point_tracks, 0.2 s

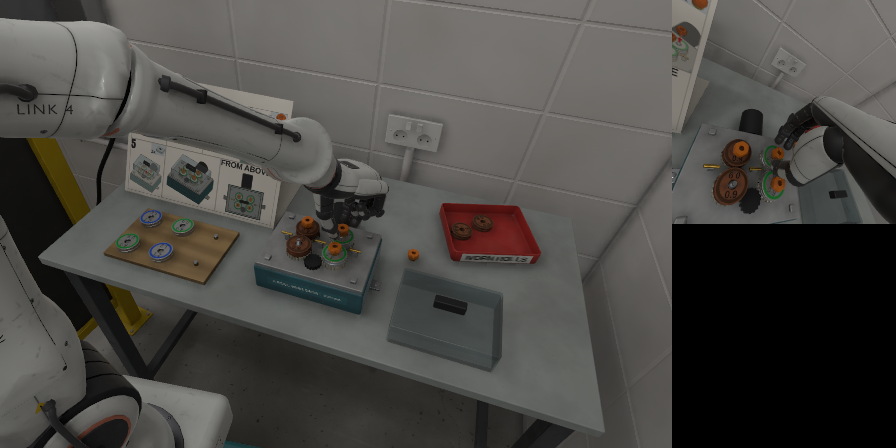R 14 -1 827, 0 70 71, 65 -54 54, 29, tips 21 41 177, 34 91 179, 9 92 178, -14 57 94, -30 55 84. Base. Camera 699, 4 -73 -68
0: (342.5, 175.7, 0.742)
1: (333.8, 229.3, 0.814)
2: (349.4, 216.1, 0.841)
3: (0.021, 0.041, 0.177)
4: (0.034, 0.091, 0.179)
5: (0.009, 0.092, 0.178)
6: (-0.014, 0.057, 0.094)
7: (-0.030, 0.055, 0.084)
base: (0.000, 0.000, 0.000)

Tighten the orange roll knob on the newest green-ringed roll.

0: (343.2, 176.0, 0.741)
1: (334.5, 229.7, 0.813)
2: (348.8, 215.7, 0.841)
3: (0.022, 0.041, 0.177)
4: (0.034, 0.091, 0.178)
7: (-0.030, 0.055, 0.085)
